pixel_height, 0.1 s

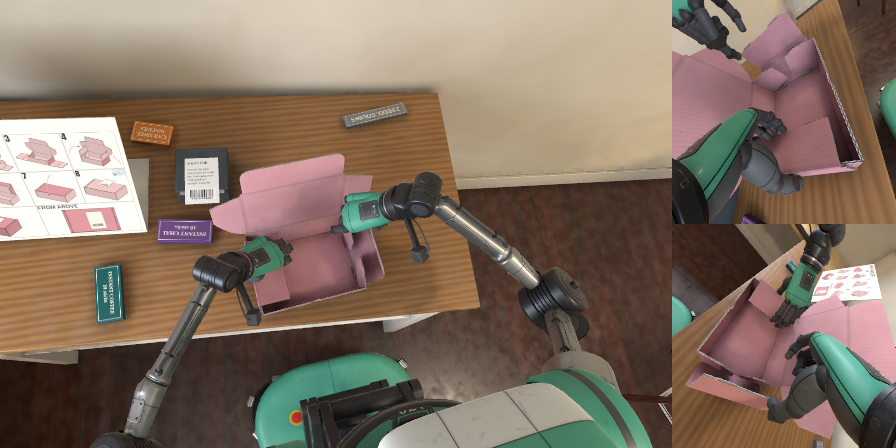R 166 940 313, 9 98 17, -98 11 -14, 42, tips 15 7 119, 15 86 120, 6 43 75, -10 40 66, -22 39 59. L -25 1038 238, -6 100 5, -83 -2 -55, 75, tips 15 -4 124, 22 -90 125, 4 -99 125, -12 -93 121, -28 -91 109. Base. Camera 1105, 12 94 32, 99 -13 0

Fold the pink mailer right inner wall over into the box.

R355226164501500498494t500505491i500496492m500500500r500500500l500500500 L265269066500500500498t501497500i500500500m500500500r500501500l500500500 B500500500
